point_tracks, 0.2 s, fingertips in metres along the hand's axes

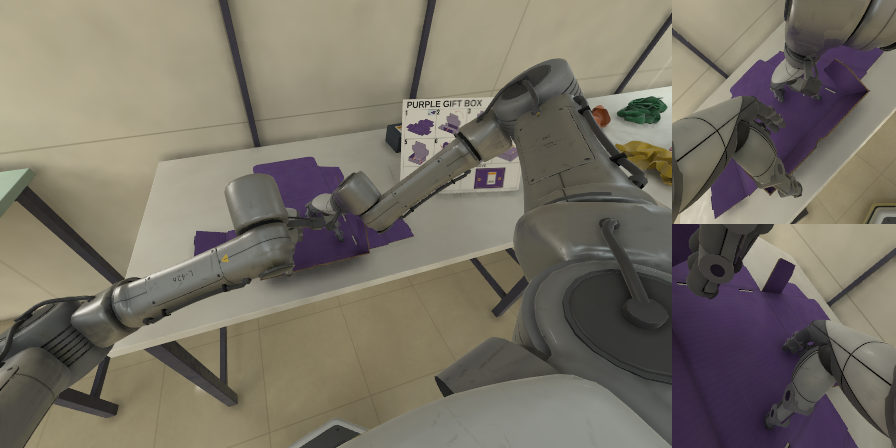R -36 13 782, 3 63 77, -73 -51 45, 104, tips 9 -10 132, 24 107 136, 7 113 135, -11 113 132. L -94 63 598, 4 78 62, 2 62 -78, 90, tips 10 2 134, 25 -104 135, 7 -104 135, -11 -105 132. Base. Head -27 46. Camera 1387, 0 -70 -72
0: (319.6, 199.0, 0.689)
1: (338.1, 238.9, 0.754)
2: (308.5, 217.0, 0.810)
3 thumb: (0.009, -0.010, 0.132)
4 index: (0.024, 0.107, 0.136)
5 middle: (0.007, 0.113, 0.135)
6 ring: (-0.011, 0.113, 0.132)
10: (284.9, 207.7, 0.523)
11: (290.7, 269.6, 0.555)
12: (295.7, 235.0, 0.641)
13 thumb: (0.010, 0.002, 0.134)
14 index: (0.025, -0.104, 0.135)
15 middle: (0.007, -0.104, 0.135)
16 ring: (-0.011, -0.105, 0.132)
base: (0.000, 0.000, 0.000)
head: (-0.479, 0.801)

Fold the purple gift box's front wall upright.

0: (320.9, 203.8, 0.701)
1: (337.4, 241.3, 0.768)
2: (311.7, 222.2, 0.818)
3 thumb: (0.010, -0.006, 0.133)
4 index: (0.025, 0.100, 0.138)
5 middle: (0.006, 0.112, 0.135)
10: (288.5, 224.0, 0.560)
11: (293.6, 281.2, 0.591)
12: (297.7, 247.0, 0.678)
13 thumb: (0.010, 0.003, 0.134)
head: (-0.477, 0.800)
